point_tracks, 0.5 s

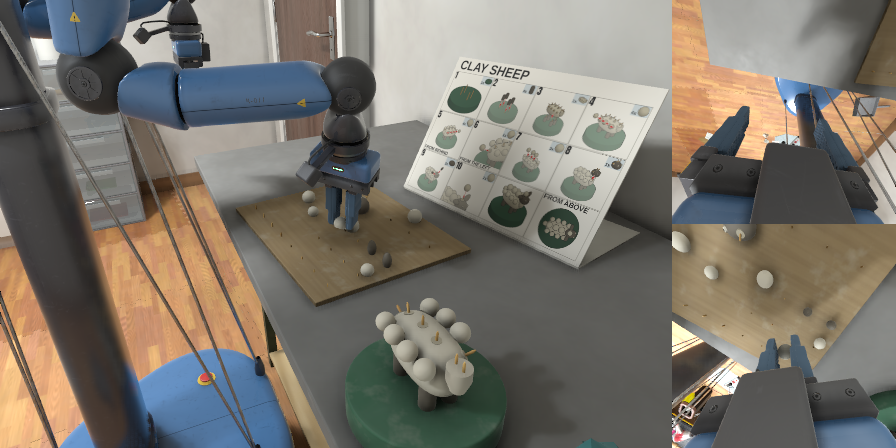R 11 -12 800, -2 76 65, 91 28 -30, 20. L -317 -276 1088, -3 89 45, 39 42 -82, 94. Base. Camera 454, -4 -88 -47
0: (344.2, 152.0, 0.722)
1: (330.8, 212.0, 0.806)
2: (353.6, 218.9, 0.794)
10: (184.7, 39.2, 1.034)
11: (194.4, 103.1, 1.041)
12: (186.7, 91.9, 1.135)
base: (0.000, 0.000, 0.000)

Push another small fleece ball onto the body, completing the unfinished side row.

0: (375.7, 154.8, 0.669)
1: (367.3, 228.0, 0.736)
2: (377.9, 232.9, 0.725)
10: (184.8, 39.3, 1.034)
11: (194.4, 103.1, 1.041)
12: (186.8, 91.9, 1.135)
